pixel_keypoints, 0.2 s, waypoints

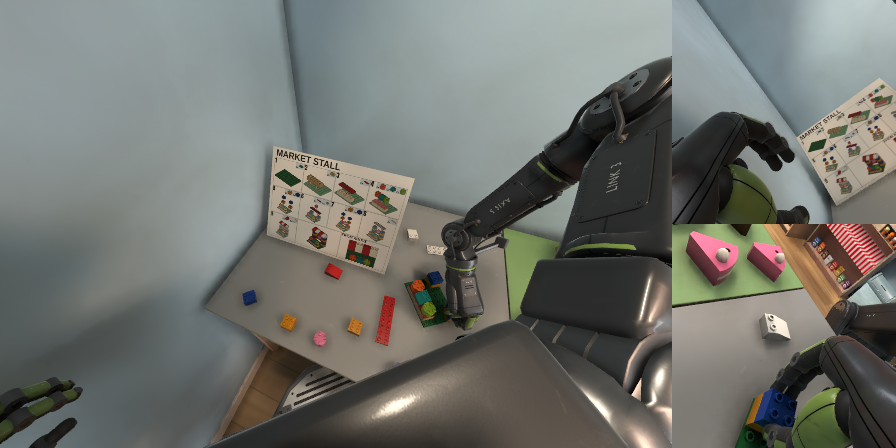R 310 225 582, 0 64 77, 15 76 -63, 25, tips 13 25 124, 23 65 125, 6 66 124, -10 43 56, -22 42 51. L -344 236 280, 33 -13 93, -29 93 23, 42, tips 15 -18 124, 24 -76 126, 6 -75 125, -10 -40 66, -21 -39 59. Base. Head -19 51. Camera 637, 0 -64 -77

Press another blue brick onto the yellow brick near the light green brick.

R639599502614619494619636510t506540483i497480493m499482492r500500500l500500500 L081915501227805501227750501t500500500i500499500m500500500r500500500l500500499 B500500500
